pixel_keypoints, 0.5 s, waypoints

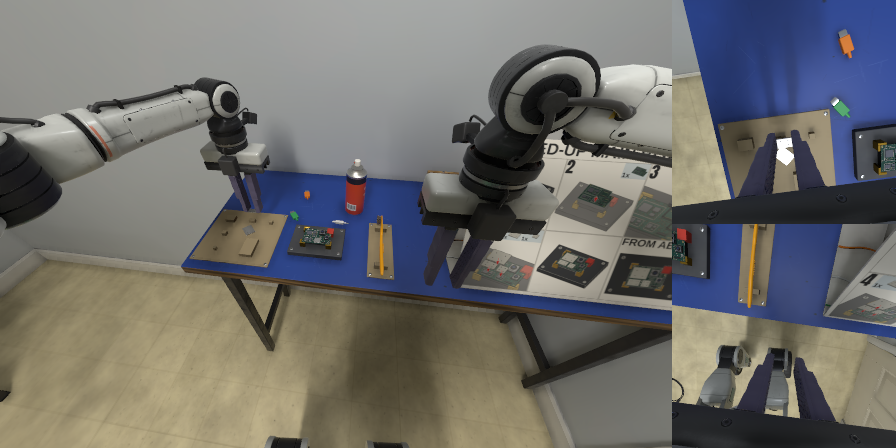R 168 82 370, -1 76 65, 99 9 -9, 30. L -217 -46 612, 0 70 71, 99 9 -9, 22. Base. Head 2 45. Camera 1251, 0 -71 -71

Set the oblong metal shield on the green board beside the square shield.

R635488500 L446426385461491402448489401 B500500500
